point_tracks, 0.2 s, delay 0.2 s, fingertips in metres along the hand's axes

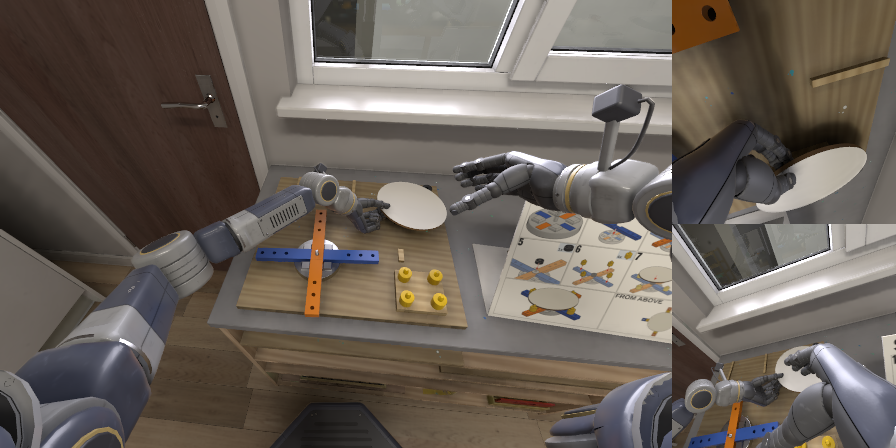R 204 -59 438, -77 23 60, 37 -61 70, 96, tips 15 -12 123, 21 106 124, 4 106 125, -13 107 122, -28 104 102. L 134 -42 731, 93 -16 34, 15 -68 -72, 1, tips 15 -40 124, 23 -56 125, 6 -56 125, -10 -40 64, -21 -39 58. Base. Head 0 50. Camera 604, 0 -65 -76
0: (550.0, 160.4, 0.366)
1: (457.2, 207.1, 0.397)
2: (460.0, 170.5, 0.478)
3 thumb: (0.015, -0.012, 0.123)
4 index: (0.021, 0.106, 0.124)
5 middle: (0.004, 0.106, 0.125)
6 ring: (-0.013, 0.107, 0.122)
7 little: (-0.028, 0.104, 0.102)
10: (343.5, 214.0, 0.691)
11: (384.6, 204.8, 0.724)
12: (382.5, 210.3, 0.738)
13 thumb: (0.015, -0.040, 0.124)
14 index: (0.023, -0.056, 0.125)
15 middle: (0.006, -0.056, 0.125)
16 ring: (-0.010, -0.040, 0.064)
17 little: (-0.021, -0.039, 0.058)
base: (0.000, 0.000, 0.000)
head: (0.003, 0.866)

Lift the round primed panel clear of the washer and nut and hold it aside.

0: (549.9, 160.4, 0.366)
1: (457.1, 207.0, 0.397)
2: (460.0, 170.4, 0.478)
10: (342.7, 217.2, 0.698)
11: (384.3, 201.7, 0.712)
12: (383.6, 206.8, 0.728)
13 thumb: (0.019, -0.068, 0.110)
14 index: (0.021, -0.043, 0.119)
15 middle: (0.005, -0.043, 0.119)
16 ring: (-0.010, -0.040, 0.060)
17 little: (-0.020, -0.039, 0.055)
